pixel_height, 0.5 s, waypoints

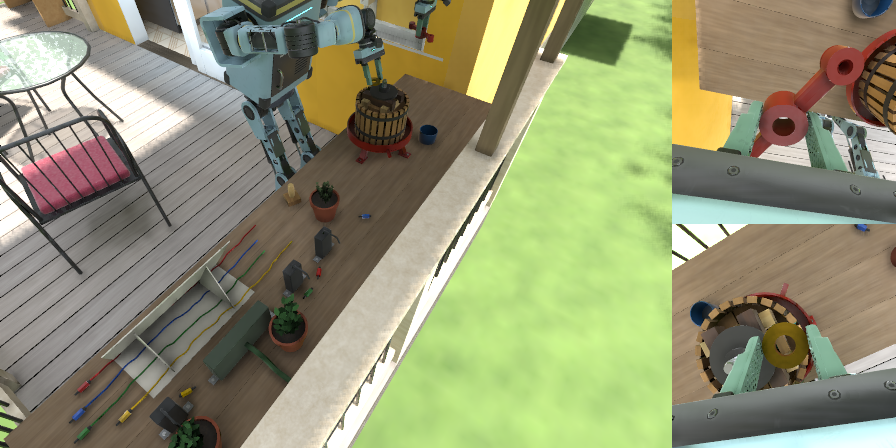R 150 797 1353, 26 92 -30, -76 0 -65, 47. L 380 782 1723, -1 100 0, -58 -1 -81, 46. Base. Camera 1168, 0 78 63, 100 0 0

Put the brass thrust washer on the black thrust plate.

R385069367500471500490 L421029388500500500490 B500500500
